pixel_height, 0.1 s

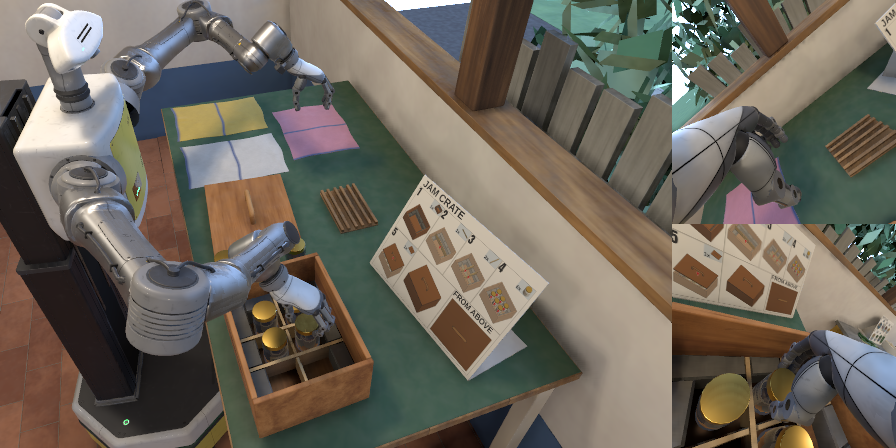R -46 936 679, 0 100 0, 97 0 -26, 49, tips 13 19 134, 26 83 135, 7 87 136, -11 79 131. L -54 752 1324, 0 100 0, -96 0 -28, 69, tips 12 -8 134, 25 -94 136, 6 -94 135, -11 -94 131. Base. Camera 1046, 2 68 73, 100 -2 0

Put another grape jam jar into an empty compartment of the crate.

R306320108500500500485t500529493i497483496m500491498r501496499 L311105294500500500499t500501500i500500500m500500500r500500500 B500500500
